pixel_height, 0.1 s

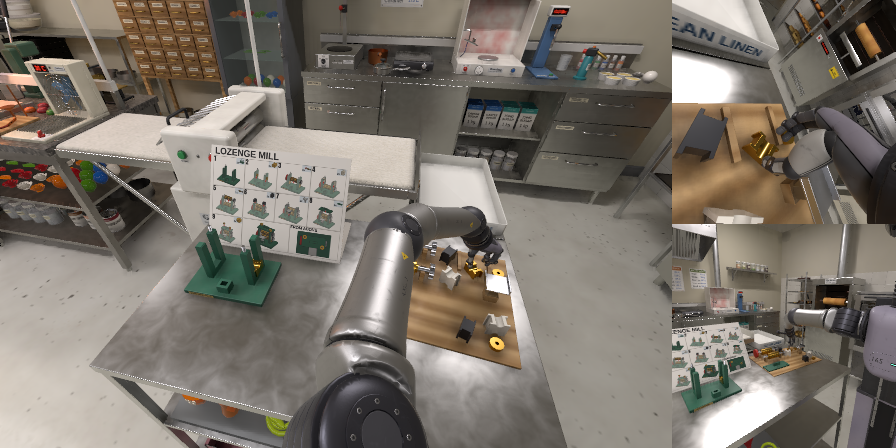R 384 610 560, -1 100 0, 96 1 28, 34, tips 13 16 104, 20 63 105, 5 62 105, -8 34 56. Base. Head -78 40. Camera 664, 0 64 76, 100 0 0

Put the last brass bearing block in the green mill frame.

R476266036500500500501t500499500i500500500m500500500r500500500 B500500500
